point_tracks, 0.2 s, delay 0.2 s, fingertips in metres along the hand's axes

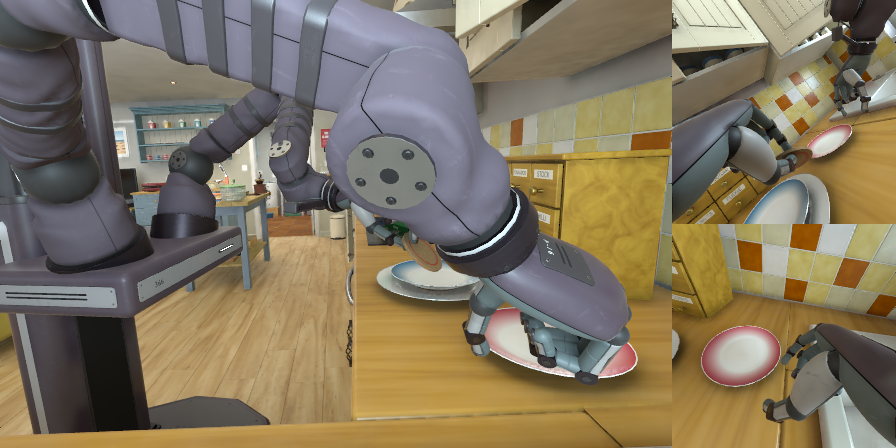R 176 115 320, 13 79 60, 98 0 -21, 38, tips 15 5 139, 15 80 141, 7 35 80, -9 33 70, -22 32 63. L 115 25 551, 60 74 -29, -55 65 53, 0, tips 16 -34 139, 16 -50 140, 7 -38 65, -9 -36 57, -23 -35 52. Camera 231, -4 -98 -17
0: (557.0, 251.3, 0.248)
1: (491.0, 344.2, 0.326)
2: (558.6, 348.6, 0.314)
3 thumb: (0.015, 0.005, 0.139)
4 index: (0.015, 0.080, 0.141)
5 middle: (0.007, 0.035, 0.080)
6 ring: (-0.009, 0.033, 0.070)
7 little: (-0.022, 0.032, 0.063)
10: (360.3, 185.5, 0.586)
11: (402.9, 242.6, 0.557)
12: (411.0, 234.8, 0.546)
13 thumb: (0.016, -0.034, 0.139)
14 index: (0.016, -0.050, 0.140)
15 middle: (0.007, -0.038, 0.065)
16 ring: (-0.009, -0.036, 0.057)
17 little: (-0.023, -0.035, 0.052)

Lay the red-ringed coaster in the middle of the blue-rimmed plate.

0: (557.0, 251.2, 0.249)
1: (490.8, 344.0, 0.327)
2: (558.8, 348.4, 0.314)
3 thumb: (0.015, 0.004, 0.139)
5 middle: (0.007, 0.034, 0.080)
7 little: (-0.022, 0.031, 0.063)
10: (381.9, 191.0, 0.655)
11: (421.7, 241.5, 0.630)
12: (429.5, 234.6, 0.620)
13 thumb: (0.016, -0.041, 0.137)
14 index: (0.017, -0.042, 0.136)
16 ring: (-0.009, -0.036, 0.058)
